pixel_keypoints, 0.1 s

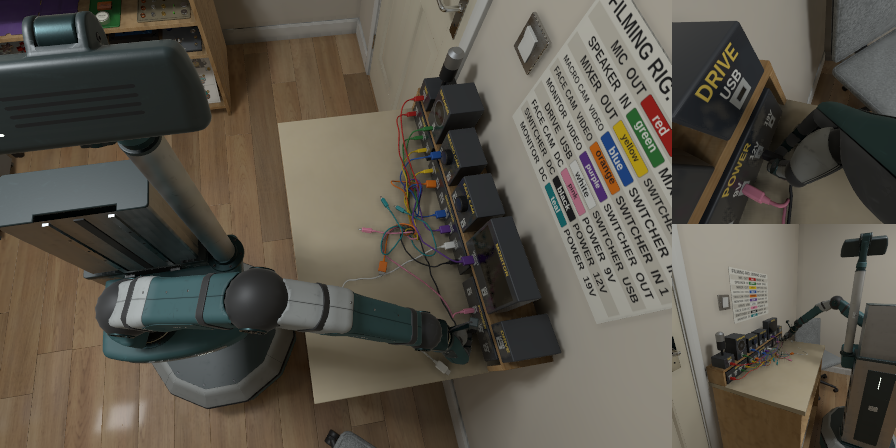R 323 263 949, 55 -28 79, 21 96 19, 0, tips 17 37 124, 16 57 125, 7 45 62. Base. Camera 996, 4 -38 -92

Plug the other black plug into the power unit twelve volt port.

R615699500629653500630664500t503521491i504479491m500500500 B500500500
